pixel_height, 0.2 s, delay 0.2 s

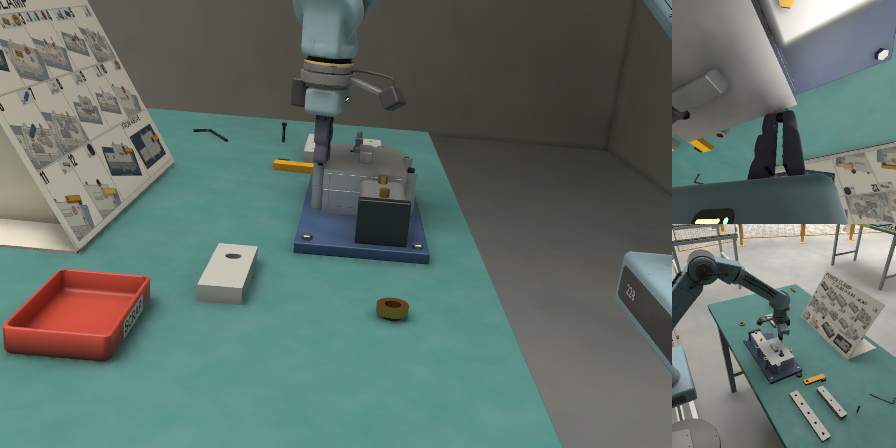R -1 227 983, -1 100 0, -23 0 -97, 8. Base. Camera 317, 3 31 95, 100 -8 0

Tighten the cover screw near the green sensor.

R319151091499610499493 B500500500
